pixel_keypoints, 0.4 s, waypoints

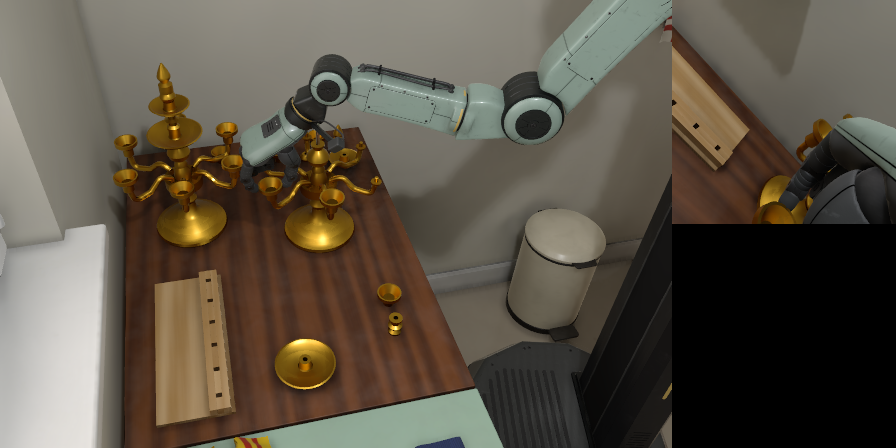R -130 -80 1276, -3 57 82, -97 17 -15, 28, tips 19 23 149, 20 86 150, 8 54 76, -13 52 68. Base. Camera 1009, 0 -74 -68

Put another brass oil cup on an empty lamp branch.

R429368488447427490418434489t500493500i500508500m500500503r500499503
